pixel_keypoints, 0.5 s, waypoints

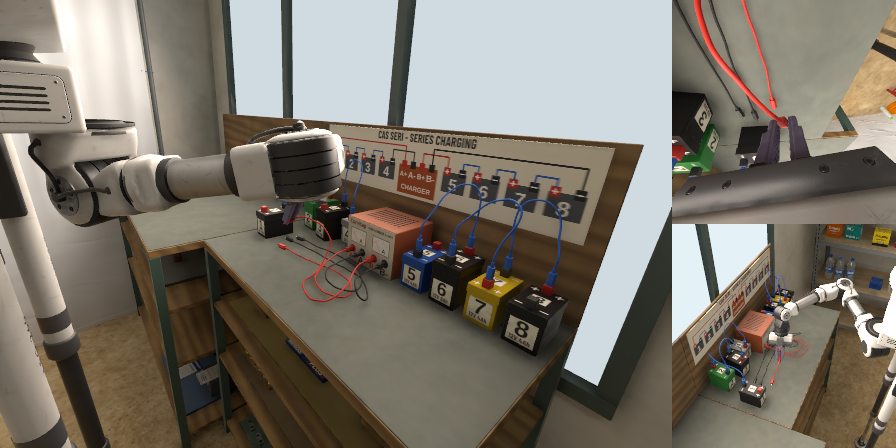R -133 -19 891, -37 75 54, -61 25 -76, 13. Base. Camera 410, 4 -94 -33

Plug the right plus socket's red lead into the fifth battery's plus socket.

R513402441518471404515474411 B500500500
